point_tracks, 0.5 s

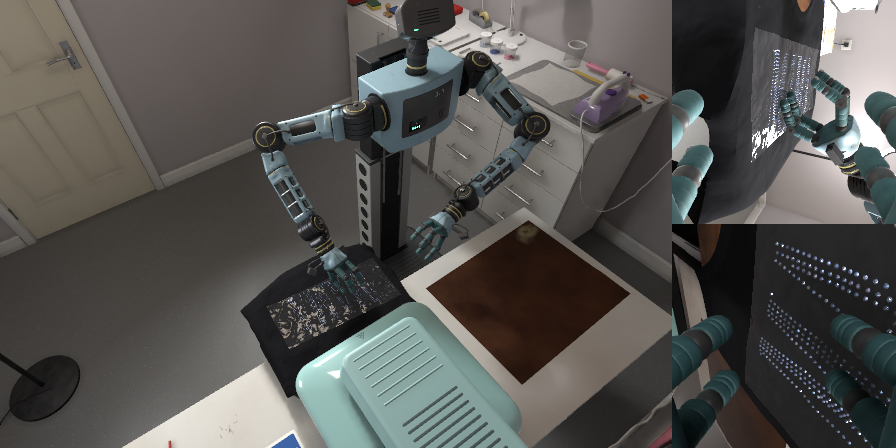R 48 194 1345, 56 83 7, -37 17 91, 54, tips 19 -36 131, 19 34 131, -19 34 131, -19 -36 131. L 268 75 1362, -69 72 -11, -33 -44 -83, 89, tips 19 53 131, 19 -53 131, -19 -53 131, -19 53 131. Camera 1991, -7 -66 -74
0: (329.0, 253.8, 1.336)
1: (355.4, 284.9, 1.311)
2: (345.8, 285.9, 1.378)
3: (0.019, -0.036, 0.131)
4: (0.019, 0.034, 0.131)
5: (-0.019, 0.034, 0.131)
6: (-0.019, -0.036, 0.131)
10: (445.0, 219.4, 1.376)
11: (417.0, 239.5, 1.317)
12: (422.8, 253.3, 1.408)
13: (0.019, 0.053, 0.131)
14: (0.019, -0.053, 0.131)
15: (-0.019, -0.053, 0.131)
16: (-0.019, 0.053, 0.131)

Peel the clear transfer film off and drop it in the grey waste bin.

0: (344.2, 250.2, 1.344)
1: (371.4, 281.0, 1.315)
2: (360.0, 282.3, 1.390)
4: (0.019, 0.042, 0.131)
5: (-0.019, 0.042, 0.131)
10: (445.1, 219.6, 1.375)
11: (417.0, 239.7, 1.317)
12: (422.9, 253.6, 1.408)
